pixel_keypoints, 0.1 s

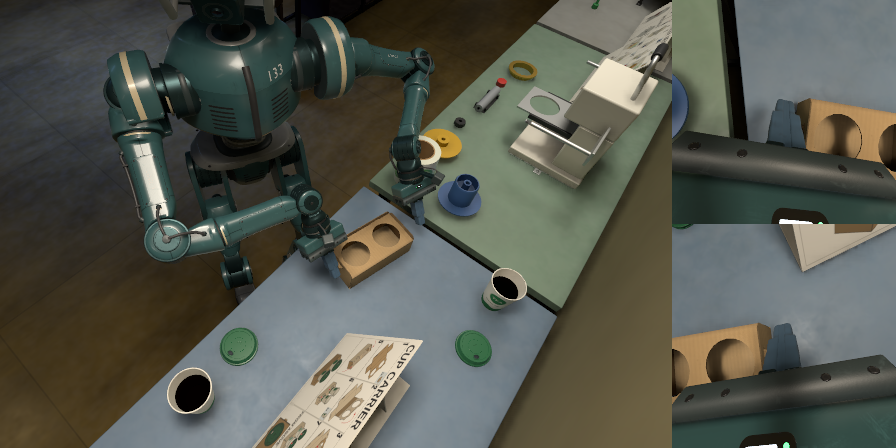R -4 120 993, 31 84 44, -79 48 -38, 0. L 231 -11 1098, 26 87 43, -84 42 -35, 0. Base. Camera 1769, 6 -55 -83

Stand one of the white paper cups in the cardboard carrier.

R481510495 L574432499578495498587488501 B500500500
